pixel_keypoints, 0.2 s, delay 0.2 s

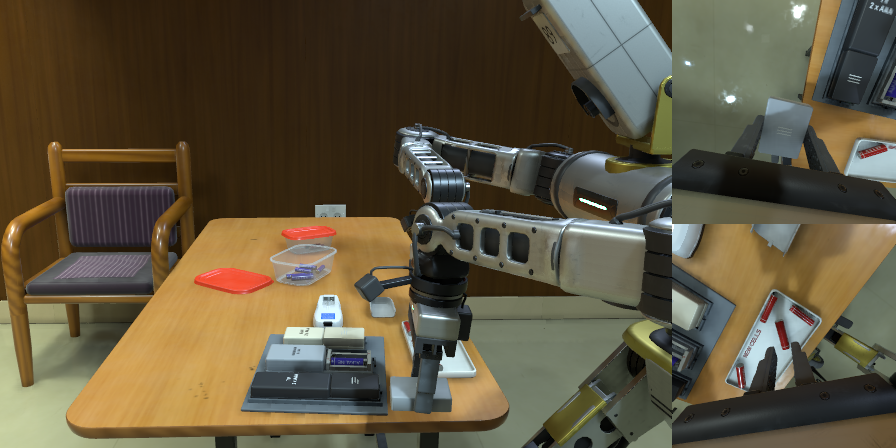R 175 143 1030, 0 97 23, 70 -16 69, 21. L 106 206 751, -10 97 24, 5 -23 97, 53. Base. Camera 438, 0 -97 -23

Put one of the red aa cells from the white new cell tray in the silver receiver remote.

R598540510 L597611500581727494586765507 B500500500
